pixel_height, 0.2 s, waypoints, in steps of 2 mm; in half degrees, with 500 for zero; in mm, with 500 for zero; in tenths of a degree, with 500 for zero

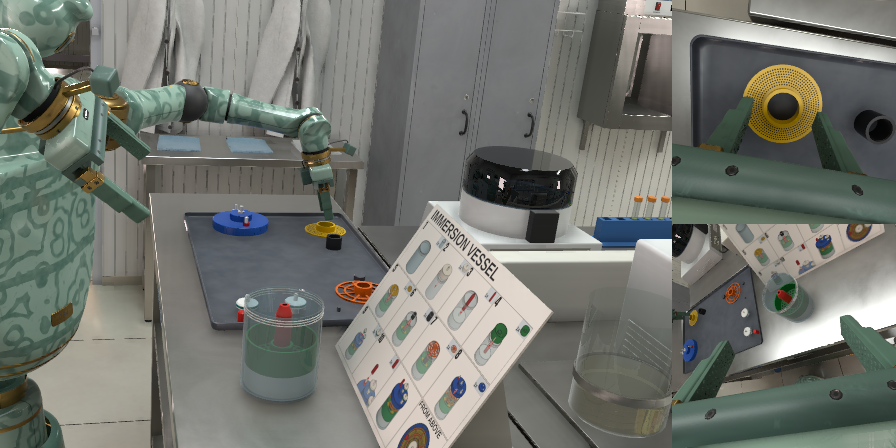R -219 281 957, 62 66 43, 19 40 -90, 110. L 28 585 1862, 25 97 5, 17 1 -99, 62. Base. Camera 1522, 3 31 95, 100 -9 0

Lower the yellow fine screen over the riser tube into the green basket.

R136178620 L326213463497499519500 B500500500
